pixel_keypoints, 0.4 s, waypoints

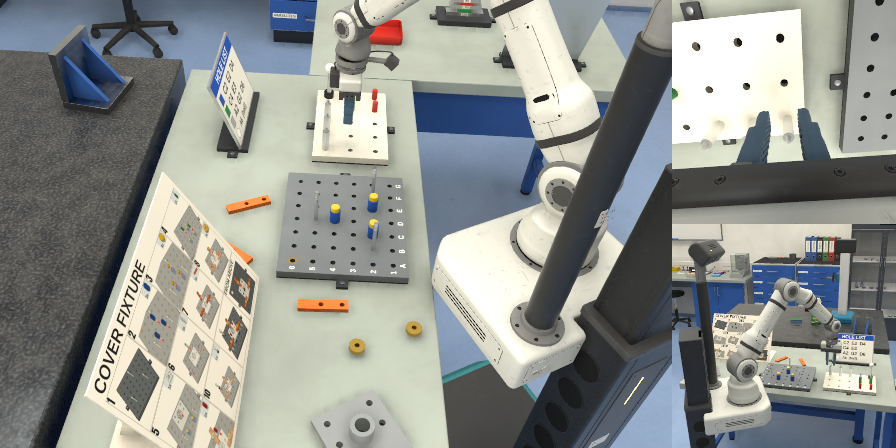R 28 -250 1460, -4 71 70, -3 70 -72, 26. Base. Camera 1816, 4 -71 -70

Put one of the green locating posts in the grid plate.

R519222590516280584516295586 B500500500
